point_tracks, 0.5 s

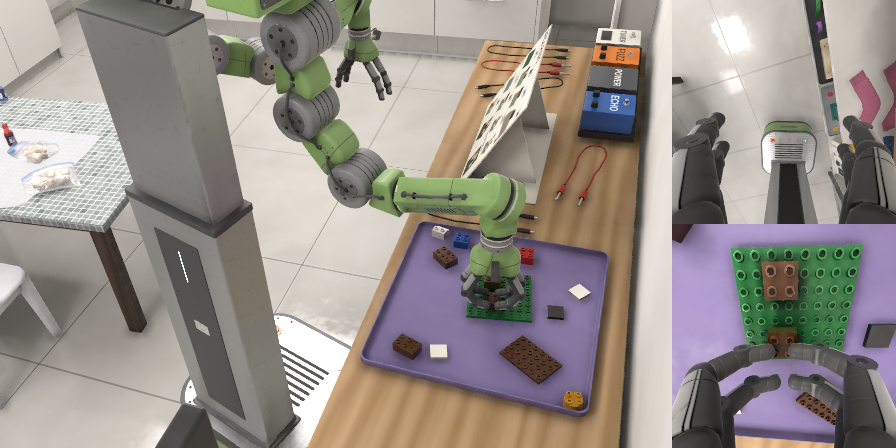R 309 156 1388, 8 80 59, 98 5 -20, 12, tips 18 -16 131, 18 12 130, -18 11 130, -18 -11 130. L 76 -384 1962, 8 77 64, 79 34 -51, 126, tips 18 74 147, 18 -74 147, -18 -74 147, -18 74 147. Base. Camera 1068, -9 -77 -64
0: (494.3, 255.0, 1.317)
1: (482.8, 301.3, 1.392)
2: (499.3, 302.5, 1.385)
3: (0.018, -0.016, 0.131)
4: (0.018, 0.012, 0.130)
5: (-0.018, 0.011, 0.130)
6: (-0.018, -0.011, 0.130)
10: (359.6, 46.1, 1.886)
11: (383.8, 92.1, 1.925)
12: (341.6, 79.7, 1.999)
13: (0.018, 0.074, 0.147)
14: (0.018, -0.074, 0.147)
15: (-0.018, -0.074, 0.147)
16: (-0.018, 0.074, 0.147)
base: (0.000, 0.000, 0.000)

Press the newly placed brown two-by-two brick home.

0: (493.3, 261.6, 1.328)
1: (484.7, 307.4, 1.401)
2: (495.5, 308.2, 1.397)
3: (0.018, -0.010, 0.129)
4: (0.018, 0.006, 0.128)
5: (-0.018, 0.005, 0.128)
6: (-0.018, -0.005, 0.128)
10: (359.5, 46.0, 1.886)
11: (383.7, 92.1, 1.925)
12: (341.4, 79.7, 2.000)
